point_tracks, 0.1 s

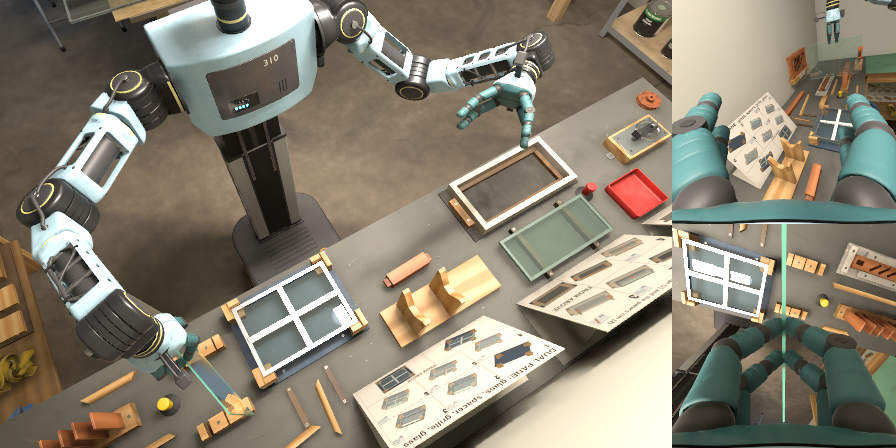R -270 217 741, 2 42 91, -69 66 -29, 0, tips 19 -6 130, 19 6 131, -19 6 130, -19 -6 130. L 318 -196 881, -53 80 -29, -82 -38 44, 112, tips 19 66 131, 19 -66 131, -19 -66 131, -19 66 131. Base. Camera 1210, 0 -43 -90
0: (147.4, 338.0, 0.632)
1: (180.9, 346.2, 0.744)
2: (171.5, 354.9, 0.739)
3: (0.019, -0.006, 0.130)
4: (0.019, 0.006, 0.131)
5: (-0.019, 0.006, 0.130)
6: (-0.019, -0.006, 0.130)
10: (516.4, 84.5, 0.917)
11: (461.7, 117.4, 0.910)
12: (525.2, 135.8, 0.853)
13: (0.019, 0.066, 0.131)
14: (0.019, -0.066, 0.131)
15: (-0.019, -0.066, 0.131)
16: (-0.019, 0.066, 0.131)
base: (0.000, 0.000, 0.000)

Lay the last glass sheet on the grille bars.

0: (181.4, 325.3, 0.638)
1: (208.5, 334.3, 0.750)
2: (201.1, 344.4, 0.743)
3: (0.019, 0.023, 0.110)
4: (0.019, -0.036, 0.093)
5: (-0.019, -0.035, 0.094)
6: (-0.019, 0.033, 0.096)
10: (516.5, 84.4, 0.917)
11: (461.8, 117.2, 0.911)
12: (525.3, 135.5, 0.853)
